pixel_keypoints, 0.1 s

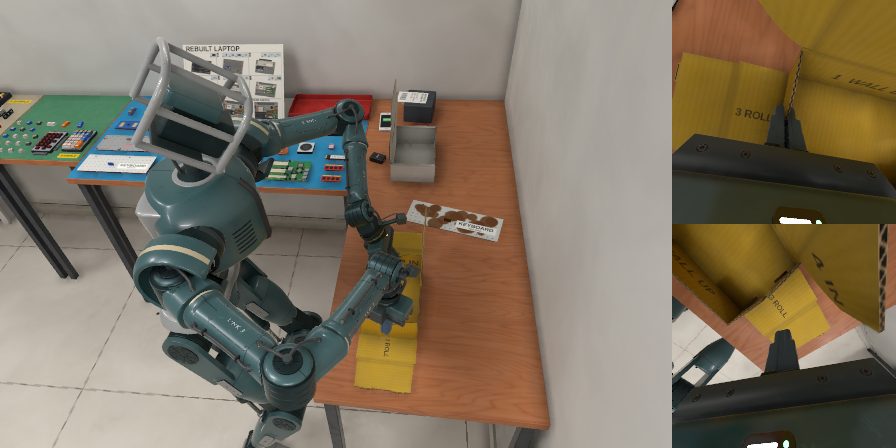R 116 239 1146, 8 71 70, 83 35 -44, 0. L 176 110 1398, 56 65 51, -17 69 -70, 2. Base. Camera 1099, -8 -71 -70

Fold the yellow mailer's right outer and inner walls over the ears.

R547613484544655487553666482 L539518503561561505561555500 B500500500
